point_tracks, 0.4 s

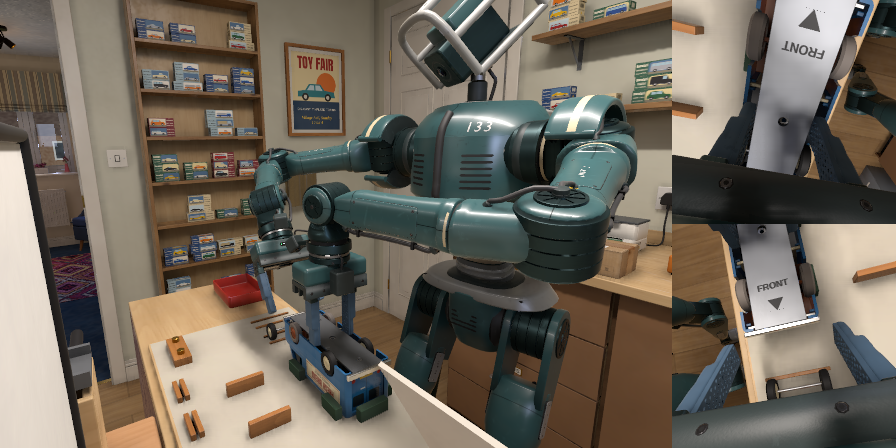R -76 144 717, 31 91 -28, -85 13 -51, 88. L -7 173 612, 2 98 20, 84 -13 52, 52. Base. Camera 390, -2 -98 -21
0: (277.7, 240.9, 0.750)
1: (319.7, 292.8, 0.744)
2: (267.9, 306.3, 0.689)
10: (328.6, 258.9, 0.588)
11: (348.9, 324.1, 0.631)
12: (311.2, 336.4, 0.594)
base: (0.000, 0.000, 0.000)

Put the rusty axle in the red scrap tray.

0: (289.9, 225.1, 0.752)
1: (310.8, 283.2, 0.717)
2: (280.1, 286.2, 0.706)
10: (323.4, 244.7, 0.567)
11: (334.3, 316.3, 0.600)
12: (316.9, 321.6, 0.583)
